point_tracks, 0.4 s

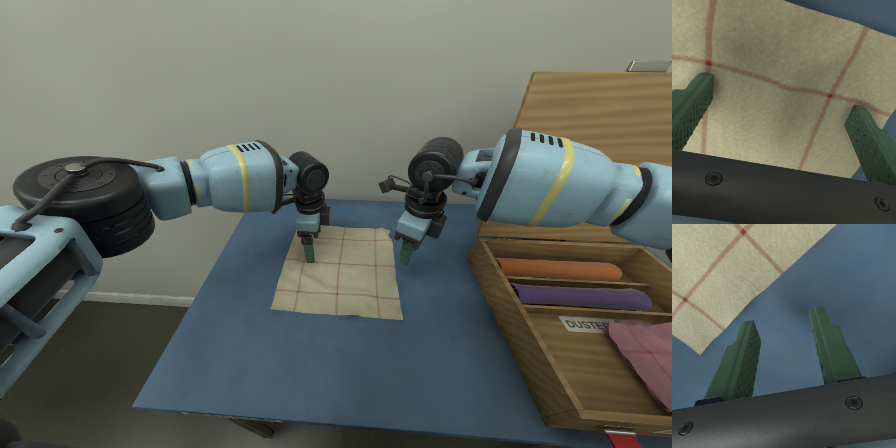R 160 61 494, 1 74 67, 58 -55 60, 39. L -59 50 599, 0 74 67, 8 -67 74, 100. Base. Head 5 42. Camera 450, 0 -74 -67
0: (421.0, 207.7, 0.413)
1: (402.4, 259.4, 0.476)
2: (412.5, 242.8, 0.511)
10: (309.3, 205.9, 0.519)
11: (316.1, 226.4, 0.643)
12: (309.1, 259.2, 0.555)
base: (0.000, 0.000, 0.000)
head: (0.086, 0.732)

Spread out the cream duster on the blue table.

0: (420.2, 207.8, 0.415)
1: (402.1, 259.6, 0.477)
2: (411.6, 242.8, 0.513)
10: (308.7, 206.5, 0.520)
11: (315.5, 227.3, 0.644)
12: (308.3, 259.8, 0.555)
head: (0.084, 0.732)
